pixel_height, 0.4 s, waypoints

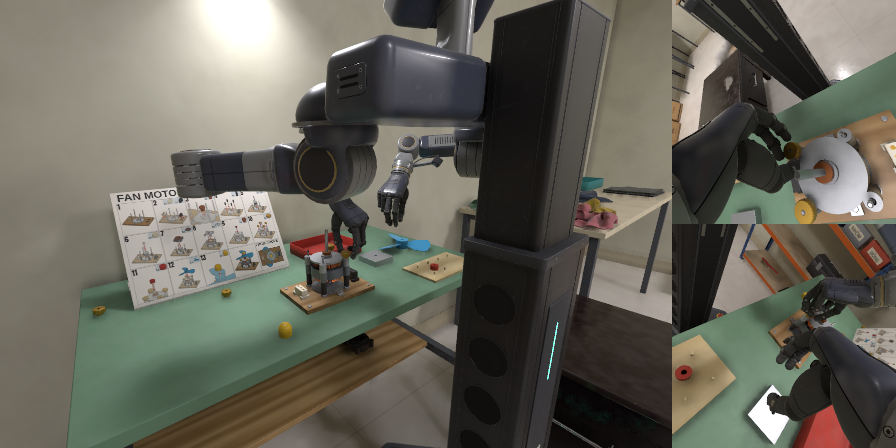R 178 237 924, 0 100 0, -55 0 -84, 40, tips 15 19 124, 24 74 125, 6 74 125, -10 41 66, -21 39 59. L 23 272 764, -5 99 12, -75 -11 65, 16, tips 19 -30 123, 22 -73 126, 5 -49 117, -10 -42 56, -22 -42 51. Base. Camera 388, 0 26 97, 100 2 0

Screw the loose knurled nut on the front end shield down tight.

R396219152500500500499t500500500i500500500m500500500r500500499l501500500 L345250112500409500513t497505501i502505499m501480508r500502508l500502504 B500500500
